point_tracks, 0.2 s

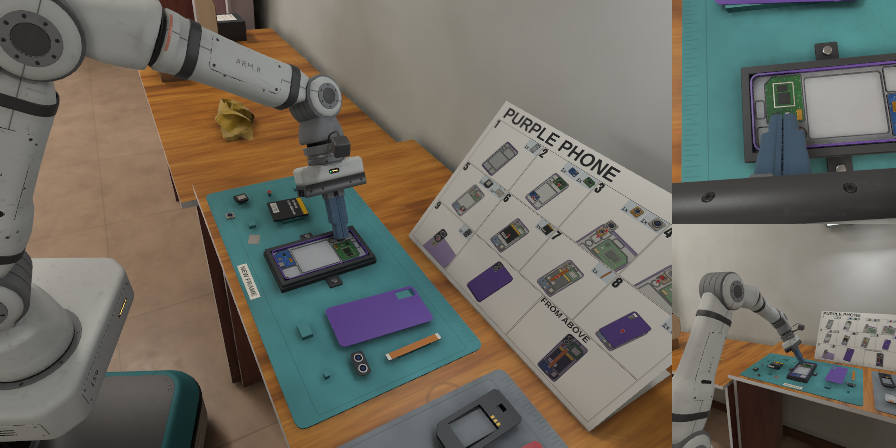R 8 13 719, 19 96 19, -90 25 -36, 0. Base. Camera 513, 6 -75 -66
0: (326.1, 162.0, 0.695)
1: (344.7, 228.9, 0.722)
2: (334.4, 231.8, 0.715)
base: (0.000, 0.000, 0.000)

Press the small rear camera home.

0: (325.8, 170.7, 0.706)
1: (345.0, 236.1, 0.734)
2: (332.4, 239.7, 0.725)
